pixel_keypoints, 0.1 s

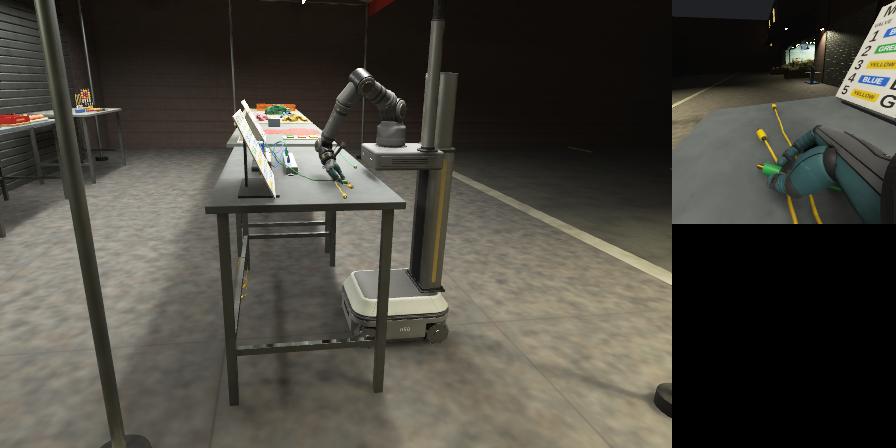R 28 -176 1762, 64 76 -10, -44 26 -86, 5, tips 13 29 105, 13 57 106, 5 37 62. Base. Camera 1203, 2 -95 -31

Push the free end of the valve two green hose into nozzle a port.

R487399499507431496506432502t500502499i500496499m500500500
